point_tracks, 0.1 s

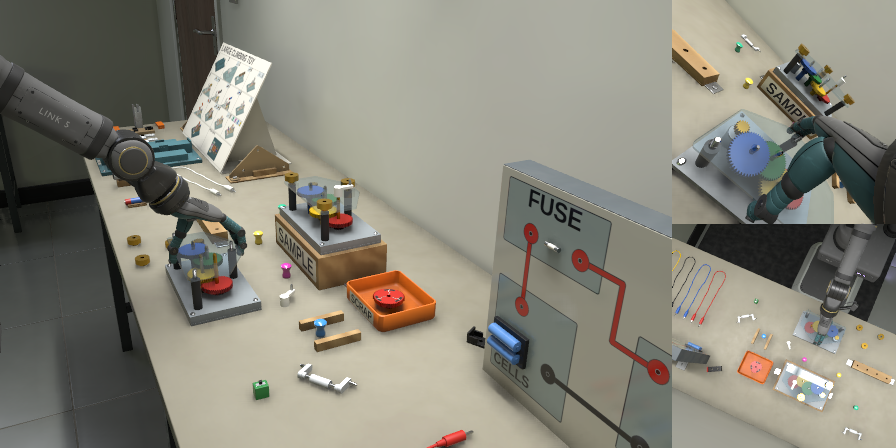R -212 49 1041, -3 90 44, 91 -16 38, 81, tips 13 -14 100, 18 96 100, 3 93 103. Base. Camera 1321, -1 -92 -40
0: (201.1, 185.0, 0.989)
1: (174.6, 258.2, 1.022)
2: (235.4, 247.5, 1.060)
3: (0.013, -0.014, 0.100)
4: (0.018, 0.096, 0.100)
5: (0.003, 0.093, 0.103)
base: (0.000, 0.000, 0.000)

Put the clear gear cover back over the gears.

0: (201.2, 185.0, 0.989)
1: (174.6, 258.2, 1.022)
2: (235.4, 247.7, 1.061)
3: (0.013, -0.014, 0.101)
4: (0.018, 0.094, 0.102)
5: (0.003, 0.092, 0.104)
